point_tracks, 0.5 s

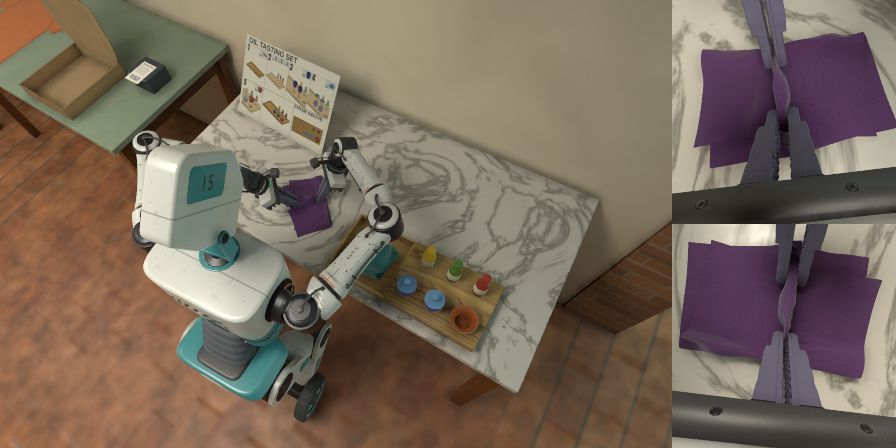R -54 -94 1464, -32 53 78, -22 -85 48, 4. L -137 -75 1458, 59 28 76, 22 85 -48, 10. Base. Camera 1246, -6 -48 -87
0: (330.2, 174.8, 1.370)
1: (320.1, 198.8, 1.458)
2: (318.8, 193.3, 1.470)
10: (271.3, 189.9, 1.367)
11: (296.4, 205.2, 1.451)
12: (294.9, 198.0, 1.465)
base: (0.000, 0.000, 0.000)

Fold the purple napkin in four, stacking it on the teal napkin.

0: (329.0, 166.9, 1.332)
1: (318.9, 192.4, 1.420)
2: (317.4, 186.4, 1.432)
10: (269.3, 182.3, 1.330)
11: (294.8, 198.1, 1.415)
12: (293.5, 191.9, 1.427)
